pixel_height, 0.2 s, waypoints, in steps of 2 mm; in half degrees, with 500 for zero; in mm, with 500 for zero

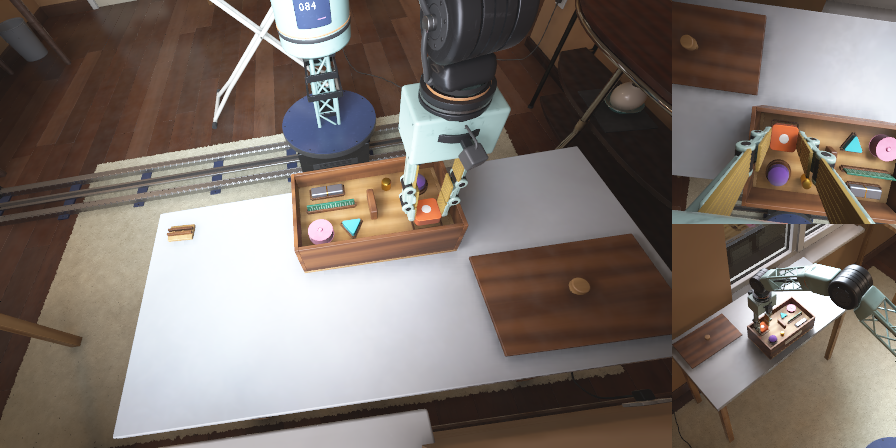R 122 511 353, 0 100 0, -99 0 -11, 49. Camera 1363, -9 84 53, 99 10 0

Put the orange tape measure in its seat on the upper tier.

R427205424500500500491
